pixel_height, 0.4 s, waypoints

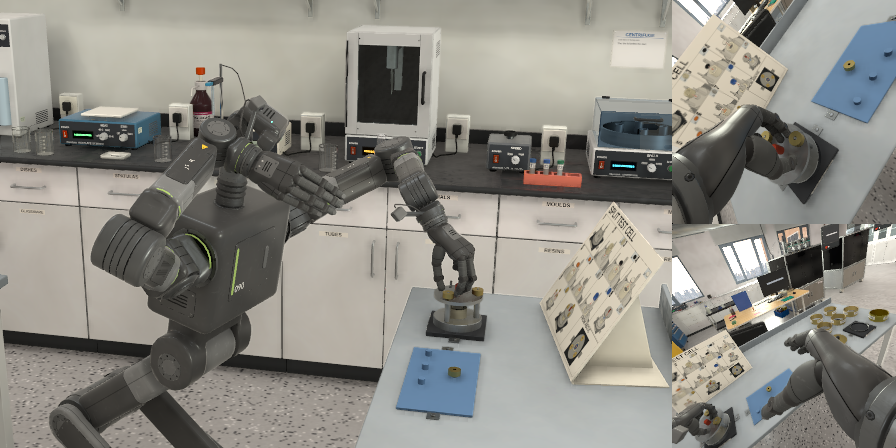R -17 446 1650, 76 58 30, 45 -13 -88, 96, tips 15 -12 123, 21 106 124, 4 106 125, -13 107 122, -28 104 102. L 260 718 1887, 0 100 -1, -78 0 63, 28, tips 16 -25 124, 24 -68 126, 7 -68 125, -10 -42 62, -21 -39 55. Base. Camera 819, 0 29 96, 100 -1 0

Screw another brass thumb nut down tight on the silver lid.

R322193372500500500500 L447292098500500500499t500500500i500501500m500500500r500500502l501500502 B500500500
